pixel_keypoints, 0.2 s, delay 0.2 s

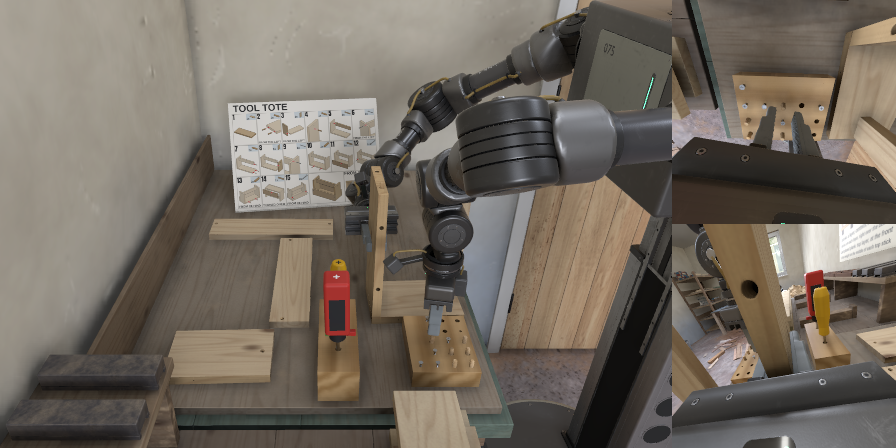R 80 41 1047, 5 51 -86, -100 3 -5, 18. L 179 179 959, 0 86 51, 19 -50 85, 23. Base. Camera 741, 1 -86 -51

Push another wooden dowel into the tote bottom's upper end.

R532485500543529499533529500 L603582511596649510595672511 B500500500
